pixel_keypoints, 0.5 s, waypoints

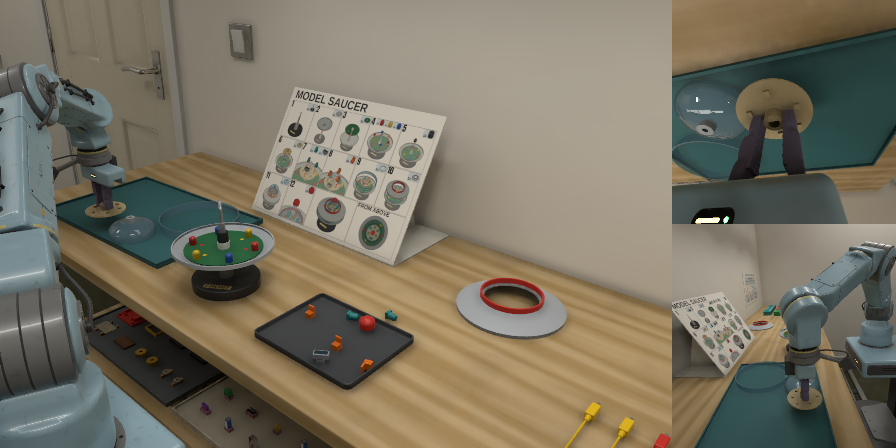R -511 -51 1330, 0 91 41, -79 -25 56, 21. Base. Camera 552, 0 -91 -41

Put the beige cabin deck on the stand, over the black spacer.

R299343378312435388304433377
